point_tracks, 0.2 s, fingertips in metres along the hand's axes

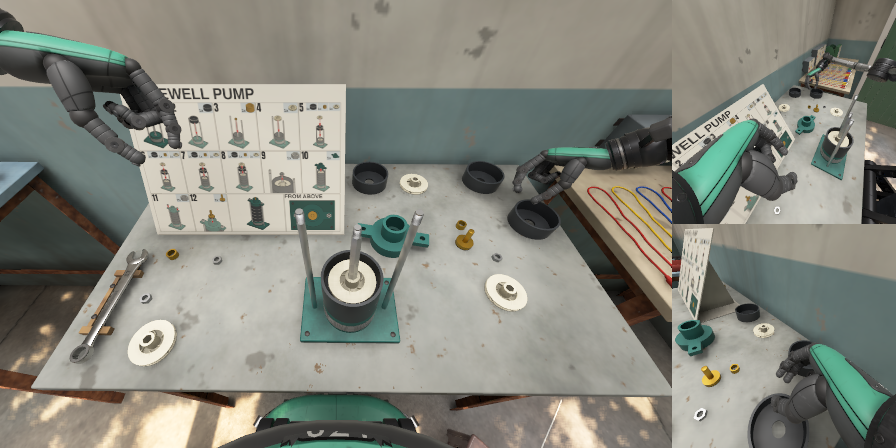R 421 -69 568, -47 74 47, -51 -67 54, 26, tips 15 26 124, 24 67 125, 7 67 126, -10 40 66, -22 40 59. L -218 -94 309, 41 82 39, -68 56 -46, 16, tips 15 -25 124, 16 -69 126, 6 -43 74, -10 -40 66, -22 -40 59. Base. Head 0 45. Camera 473, 0 -63 -78
0: (577.4, 142.5, 0.511)
1: (537.1, 197.8, 0.555)
2: (518.0, 185.2, 0.580)
3 thumb: (0.015, 0.026, 0.124)
4 index: (0.024, 0.067, 0.125)
5 middle: (0.007, 0.067, 0.126)
6 ring: (-0.010, 0.040, 0.066)
7 little: (-0.022, 0.040, 0.059)
10: (70.3, 32.7, 0.262)
11: (136.6, 151.1, 0.301)
12: (167.1, 138.3, 0.317)
13 thumb: (0.015, -0.025, 0.124)
14 index: (0.016, -0.069, 0.126)
15 middle: (0.006, -0.043, 0.074)
16 ring: (-0.010, -0.040, 0.066)
17 little: (-0.022, -0.040, 0.059)
base: (0.000, 0.000, 0.000)
head: (0.002, 0.786)

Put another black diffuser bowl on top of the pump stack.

0: (577.0, 143.6, 0.515)
1: (536.7, 198.2, 0.561)
2: (517.9, 185.6, 0.586)
4 index: (0.024, 0.067, 0.126)
7 little: (-0.021, 0.039, 0.059)
10: (7.8, 13.7, 0.251)
11: (91.7, 137.5, 0.294)
12: (124.1, 124.2, 0.312)
14 index: (0.015, -0.069, 0.126)
15 middle: (0.006, -0.044, 0.074)
17 little: (-0.021, -0.040, 0.059)
head: (0.001, 0.784)
